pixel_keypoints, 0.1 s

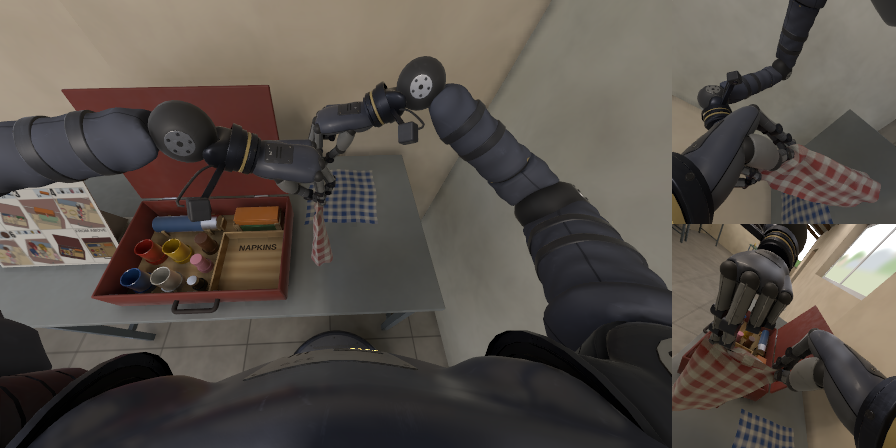R -31 -136 476, -34 49 80, -94 -22 -26, 0, tips 15 40 125, 24 50 126, 6 48 126, -10 43 56, -22 42 51. L -29 -52 421, 34 34 88, -94 15 30, 0, tips 15 -36 125, 25 -48 125, 6 -49 125, -10 -43 56, -22 -42 51. Base. Head -3 58. Camera 727, 0 -53 -85

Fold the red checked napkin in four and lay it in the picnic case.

R506326494489404497480399496t504537481i494482492m498482489r500500500l500500500 L450402498479460498489458498t506462481i494516492m499516490r500500500l500500500 B500500500 E500499
